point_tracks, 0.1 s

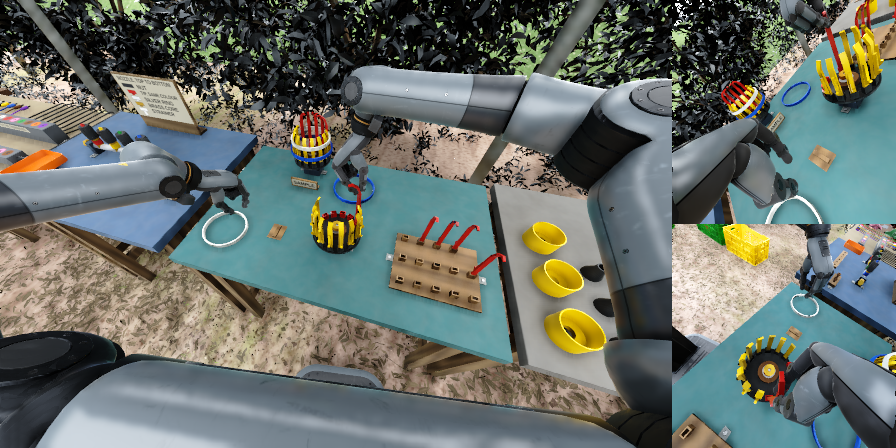R 55 -93 574, 37 76 53, -90 14 42, 0, tips 16 37 123, 24 53 125, 6 45 64, -14 43 56. L -278 -50 626, 0 61 79, -64 61 -47, 10, tips 17 -27 124, 25 -65 125, 6 -44 75, -13 -40 66. Base. Camera 619, 0 -61 -79
0: (339.6, 141.8, 0.510)
1: (360.1, 185.7, 0.570)
2: (352.8, 187.3, 0.578)
3: (0.016, 0.037, 0.123)
4: (0.024, 0.053, 0.125)
5: (0.006, 0.045, 0.064)
6: (-0.014, 0.043, 0.056)
10: (217.6, 170.7, 0.531)
11: (230.8, 208.1, 0.619)
12: (240.0, 201.9, 0.633)
13: (0.017, -0.027, 0.124)
14: (0.025, -0.065, 0.125)
15: (0.006, -0.044, 0.075)
16: (-0.013, -0.040, 0.066)
base: (0.000, 0.000, 0.000)

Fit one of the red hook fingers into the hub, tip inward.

0: (339.6, 143.9, 0.514)
1: (359.9, 187.3, 0.574)
2: (352.6, 188.9, 0.582)
3: (0.019, 0.045, 0.120)
4: (0.023, 0.044, 0.121)
6: (-0.013, 0.043, 0.056)
15: (0.006, -0.044, 0.074)
